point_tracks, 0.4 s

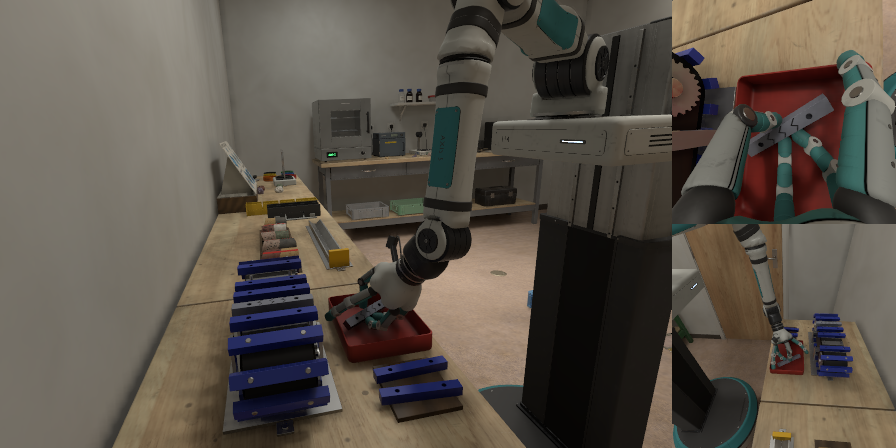R 70 182 770, -42 63 66, 56 75 -35, 21, tips 0 -18 145, 90 -29 144, 10 16 145, -10 16 145, -90 -29 144. Base. Camera 407, -4 -96 -26
0: (399.1, 280.1, 0.692)
1: (362.5, 302.1, 0.778)
2: (374.1, 318.4, 0.763)
3: (0.000, -0.018, 0.145)
4: (0.090, -0.029, 0.144)
5: (0.010, 0.016, 0.145)
6: (-0.010, 0.016, 0.145)
7: (-0.090, -0.029, 0.144)
base: (0.000, 0.000, 0.000)

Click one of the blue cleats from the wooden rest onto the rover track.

0: (399.4, 261.4, 0.676)
1: (362.1, 285.7, 0.763)
2: (376.3, 304.9, 0.745)
3: (0.000, -0.022, 0.146)
4: (0.104, -0.033, 0.137)
5: (0.012, 0.018, 0.146)
6: (-0.013, 0.018, 0.146)
7: (-0.105, -0.035, 0.136)
